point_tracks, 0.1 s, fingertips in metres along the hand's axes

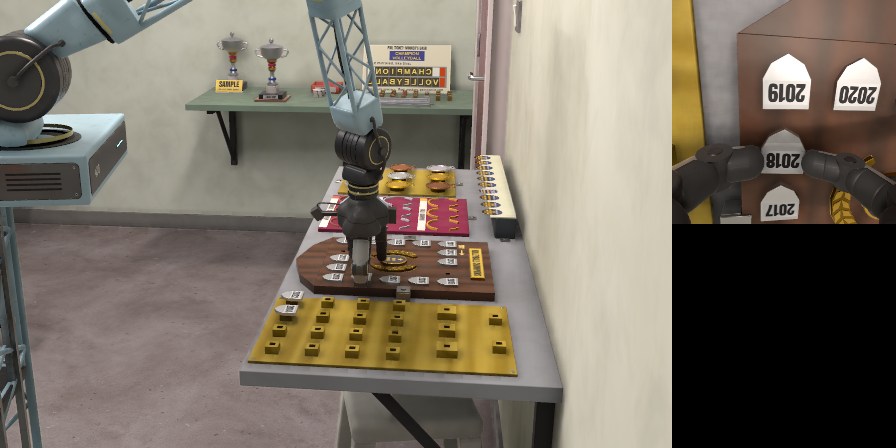R 55 105 1731, 1 91 41, 12 -41 91, 29, tips 0 -28 158, 30 105 171, 0 24 160, -30 103 172. Base. Camera 651, 0 -95 -30
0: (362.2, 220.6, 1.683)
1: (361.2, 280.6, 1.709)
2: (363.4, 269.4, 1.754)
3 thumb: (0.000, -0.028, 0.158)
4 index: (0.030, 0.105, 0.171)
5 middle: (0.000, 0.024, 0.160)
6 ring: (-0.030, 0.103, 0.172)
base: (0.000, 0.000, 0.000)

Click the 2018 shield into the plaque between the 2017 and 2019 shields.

0: (362.4, 220.6, 1.683)
1: (361.2, 280.8, 1.708)
2: (363.5, 269.4, 1.754)
3 thumb: (0.000, -0.029, 0.158)
5 middle: (0.000, 0.025, 0.160)
